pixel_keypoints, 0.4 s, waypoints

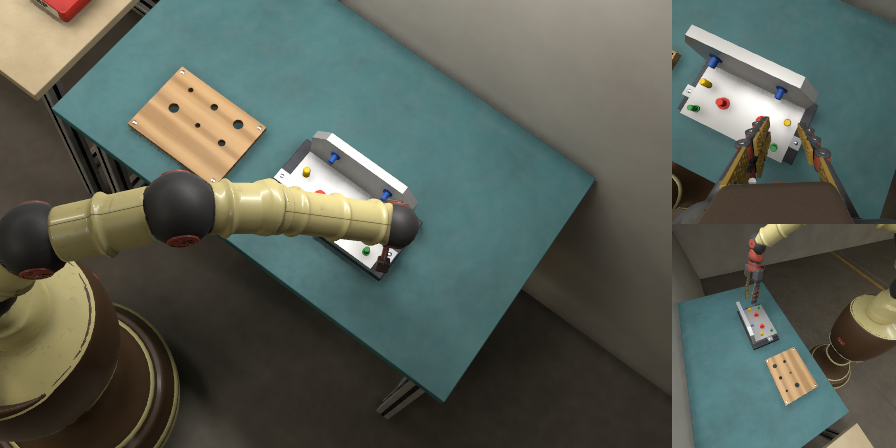R 104 -4 1759, 0 -2 100, 99 16 1, 45. Base. Camera 1783, 10 -33 -94

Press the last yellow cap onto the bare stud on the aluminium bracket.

R528527481522496483564506469 B500500500
